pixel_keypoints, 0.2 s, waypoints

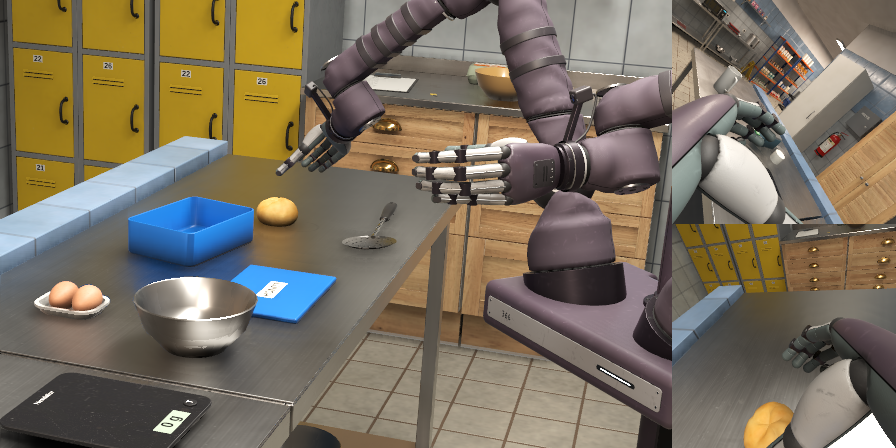R -87 -120 2239, -70 59 40, 31 -25 92, 111, tips 15 -21 138, 21 105 140, 4 105 140, -13 106 136, -28 106 121. L 132 -85 1432, -93 -4 36, 36 -16 92, 114, tips 15 24 137, 21 -109 141, 4 -109 141, -13 -110 136, -28 -111 118. Camera 649, 5 -96 -28

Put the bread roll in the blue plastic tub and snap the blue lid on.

R504351504452418505473399503t500500501i500500500m500500500r500499500l500502499 L694402500
